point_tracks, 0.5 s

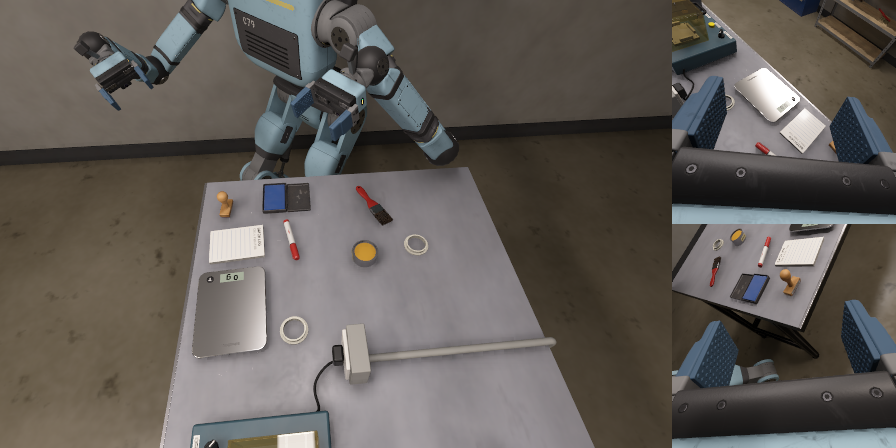R -557 -356 960, 63 77 -11, -77 62 -14, 94. L -39 -210 706, -65 72 -25, -75 -55 37, 94. Camera 837, 1 -60 -80
0: (104.7, 59.9, 0.973)
1: (147.4, 79.9, 0.968)
2: (111.4, 103.6, 0.952)
10: (353.7, 80.5, 0.736)
11: (295.2, 105.5, 0.727)
12: (336.8, 130.7, 0.685)

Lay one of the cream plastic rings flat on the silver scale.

0: (95.4, 42.6, 0.935)
1: (139.9, 63.4, 0.930)
2: (102.2, 87.8, 0.914)
10: (355.0, 58.5, 0.698)
11: (293.3, 84.5, 0.690)
12: (337.2, 109.9, 0.648)
